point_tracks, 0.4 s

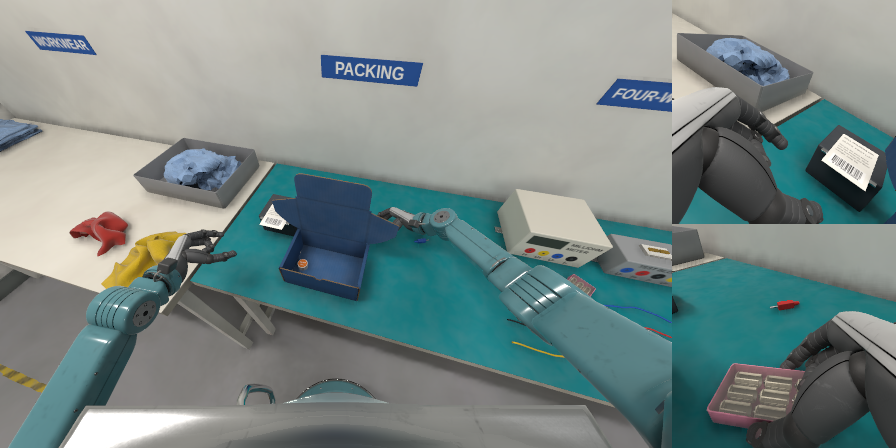R 140 21 758, -68 54 50, -14 -76 63, 36, tips 15 12 124, 15 82 126, 6 43 74. L -279 50 559, 65 -9 75, 65 59 -49, 39, tips 15 -9 124, 16 -84 125, 6 -43 75. Base. Head 0 50. Camera 615, 0 -64 -77
0: (405.9, 209.0, 0.698)
1: (378.4, 235.9, 0.741)
2: (374.2, 222.8, 0.776)
3: (0.015, 0.012, 0.124)
4: (0.015, 0.082, 0.126)
5: (0.006, 0.043, 0.074)
10: (164.3, 251.9, 0.469)
11: (228.0, 250.8, 0.545)
12: (218.6, 235.9, 0.574)
13: (0.015, -0.009, 0.124)
14: (0.016, -0.084, 0.125)
15: (0.006, -0.043, 0.075)
base: (0.000, 0.000, 0.000)
head: (-0.001, 0.880)

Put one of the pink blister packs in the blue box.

0: (405.9, 209.0, 0.698)
1: (377.7, 233.7, 0.746)
2: (374.8, 224.8, 0.771)
3: (0.016, 0.022, 0.123)
4: (0.016, 0.072, 0.125)
5: (0.006, 0.043, 0.071)
10: (164.3, 251.9, 0.469)
11: (228.1, 250.8, 0.545)
12: (218.5, 235.8, 0.574)
